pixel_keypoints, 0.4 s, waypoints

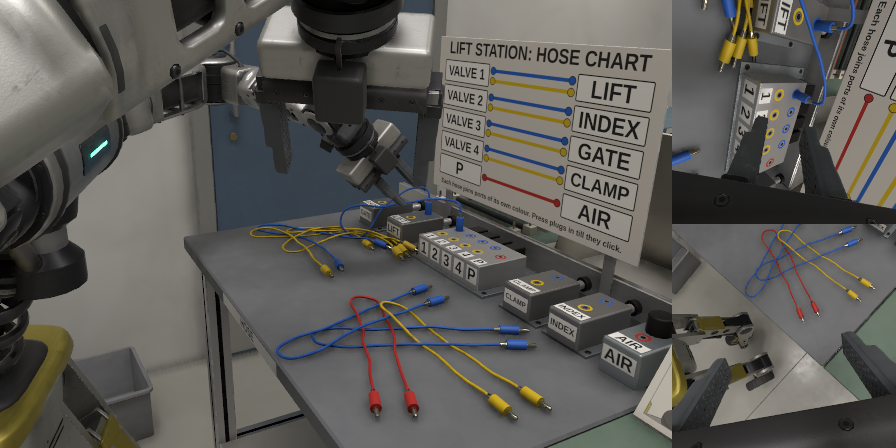R 12 -50 482, 4 63 77, 99 10 -13, 100. L 120 -57 1038, 63 57 53, 63 -77 8, 30. Base. Camera 431, 0 -94 -33

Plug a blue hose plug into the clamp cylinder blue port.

R510207500 L537386439572451461571482428
